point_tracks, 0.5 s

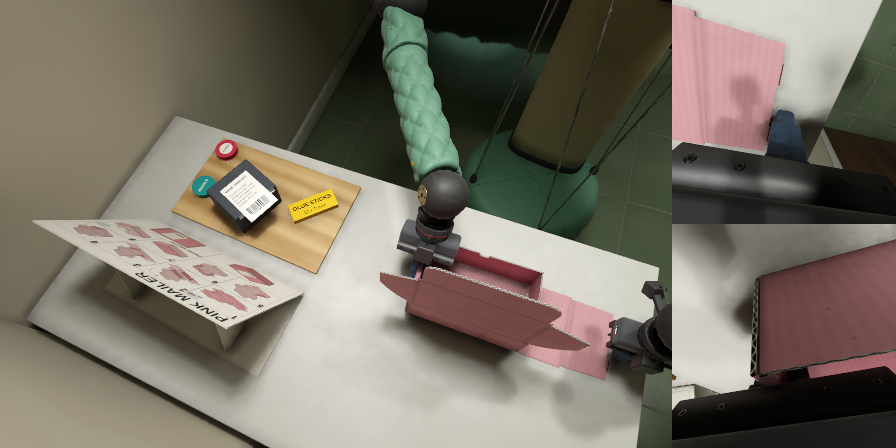R 171 112 881, -10 79 61, 92 31 -25, 9. L 531 243 789, 9 45 89, 92 30 -25, 0. Base. Camera 1671, -9 -45 -89
0: (430.7, 231.8, 0.808)
1: (410.3, 274.2, 0.884)
2: (423.7, 278.9, 0.877)
10: (657.2, 340.1, 0.682)
11: (625.3, 355.2, 0.787)
12: (613.7, 351.1, 0.791)
base: (0.000, 0.000, 0.000)

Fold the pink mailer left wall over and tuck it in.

0: (431.6, 233.1, 0.818)
1: (413.0, 276.8, 0.890)
2: (422.2, 280.1, 0.885)
10: (653.4, 336.5, 0.678)
11: (621.1, 351.8, 0.783)
12: (609.2, 347.7, 0.788)
